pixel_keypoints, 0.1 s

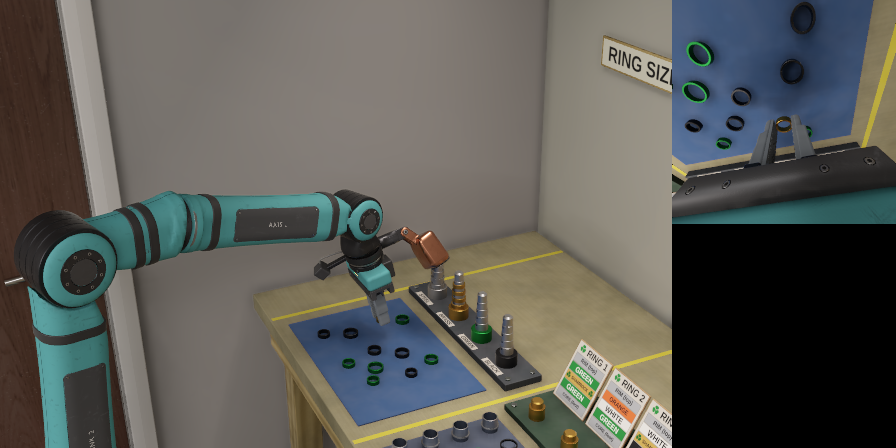R 85 173 1862, 24 84 48, -37 -38 85, 21. Camera 999, -4 -90 -43

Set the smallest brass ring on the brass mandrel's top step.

R550519494566603496560592492
